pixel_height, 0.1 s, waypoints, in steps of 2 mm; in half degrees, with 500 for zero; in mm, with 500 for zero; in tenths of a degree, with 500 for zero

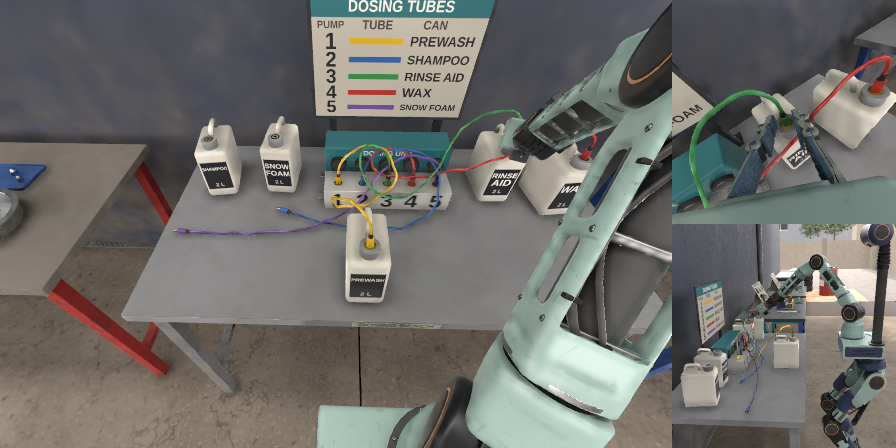R 459 461 691, 36 55 76, 90 1 -43, 30. Base. Camera 1450, 0 75 66, 100 0 0

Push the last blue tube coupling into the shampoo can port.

R515140494500500500502 B500500500
